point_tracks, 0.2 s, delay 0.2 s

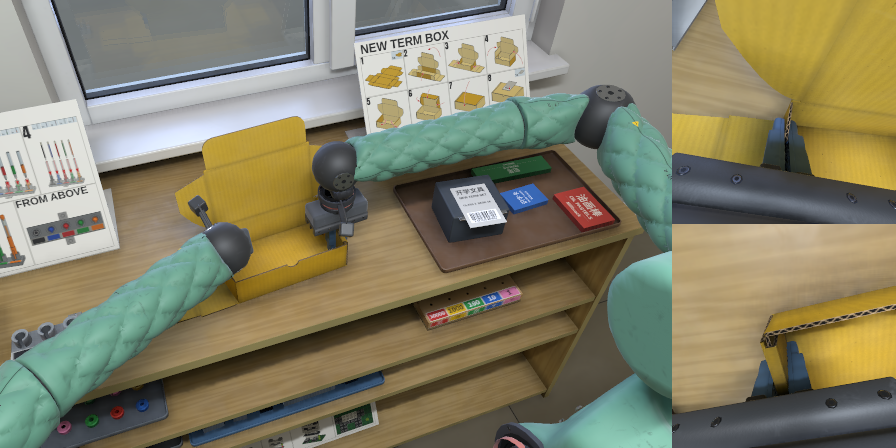R 0 43 1190, -1 69 72, -91 30 -30, 10. L -232 44 1152, -25 1 97, 94 -24 24, 2. Base. Camera 901, 1 -70 -72
0: (335.6, 201.6, 1.104)
1: (341.8, 242.3, 1.195)
2: (328.5, 246.9, 1.186)
10: (219.2, 247.4, 1.036)
11: (221.3, 244.4, 1.155)
12: (210.1, 247.3, 1.149)
base: (0.000, 0.000, 0.000)

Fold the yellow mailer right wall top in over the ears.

0: (335.1, 201.3, 1.105)
1: (345.9, 240.9, 1.198)
2: (323.0, 248.4, 1.183)
10: (218.9, 250.1, 1.042)
11: (220.0, 246.3, 1.161)
12: (209.9, 248.9, 1.156)
